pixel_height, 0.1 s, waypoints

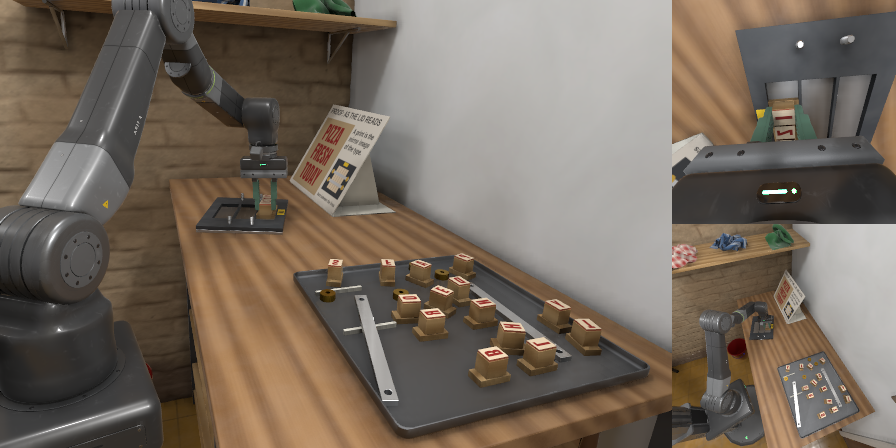R -162 323 1136, 4 100 0, -100 4 -5, 29. Base. Camera 365, 1 31 95, 100 -5 0

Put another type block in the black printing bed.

R265205039499500503472 B500500500
